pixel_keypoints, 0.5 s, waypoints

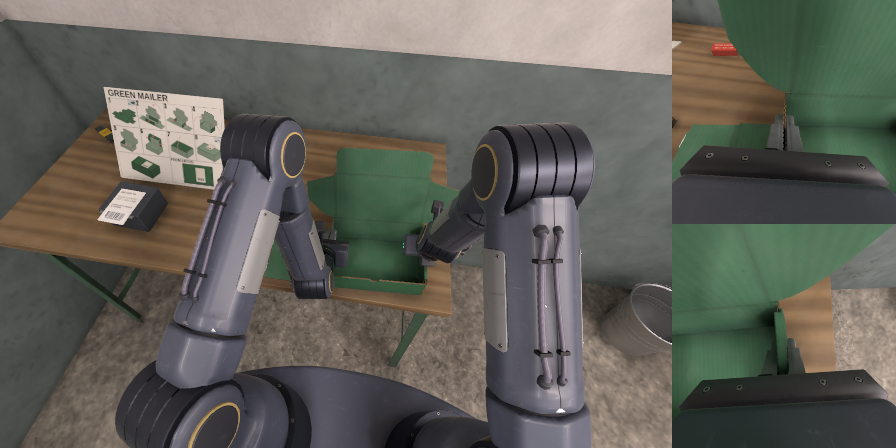R 222 67 867, 8 14 99, 99 8 -9, 9. L -13 27 870, 15 -41 90, 99 13 -10, 3. Base. Head 10 54. Camera 1582, 0 -59 -81

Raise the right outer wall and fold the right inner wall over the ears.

R590539524573542521589544521 L487548504502516503488514505 B500500500
